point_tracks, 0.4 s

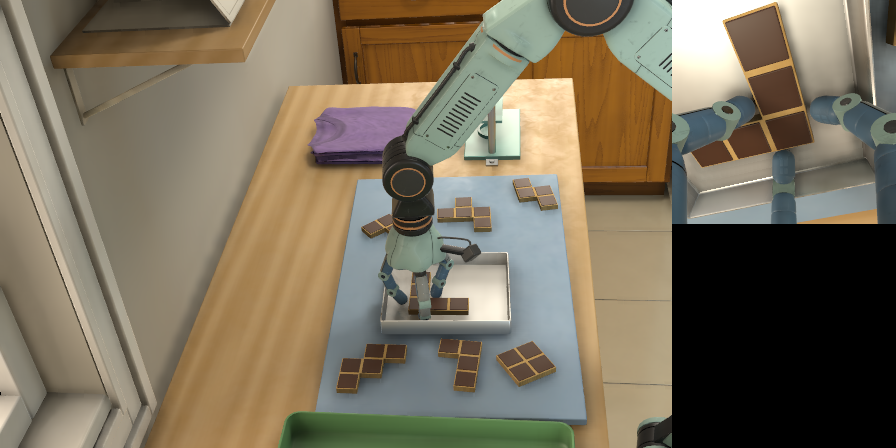R 133 121 1459, 12 80 59, -81 43 -41, 45, tips 0 -32 147, 26 14 147, -26 15 147. Base. Camera 1868, -12 -80 -59
0: (413.4, 239.4, 1.388)
1: (434.5, 289.6, 1.472)
2: (403.2, 308.3, 1.445)
3: (0.000, -0.032, 0.147)
4: (0.026, 0.014, 0.147)
5: (-0.026, 0.015, 0.147)
base: (0.000, 0.000, 0.000)

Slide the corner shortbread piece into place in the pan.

0: (416.9, 229.2, 1.379)
1: (439.9, 277.5, 1.467)
2: (404.6, 301.4, 1.433)
3: (0.000, -0.038, 0.147)
4: (0.033, 0.019, 0.147)
5: (-0.033, 0.019, 0.147)
